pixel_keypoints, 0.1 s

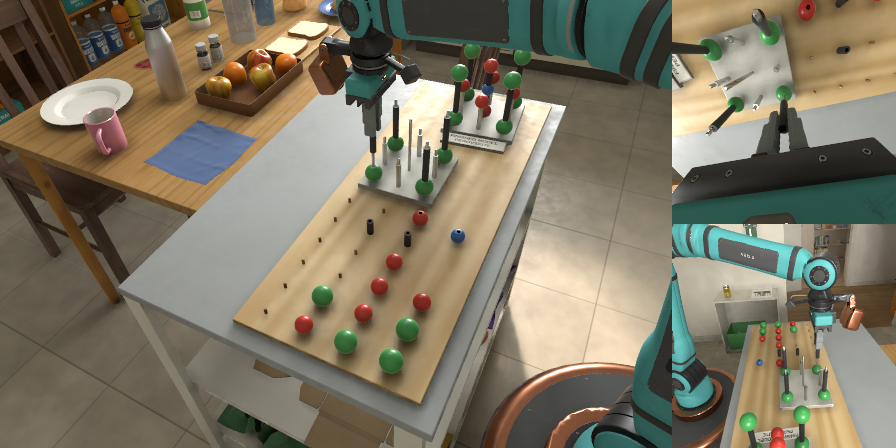R 69 -183 958, 8 72 69, -48 64 -61, 12. Camera 689, -7 -72 -69

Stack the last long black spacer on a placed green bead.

R535290524538370518534379526
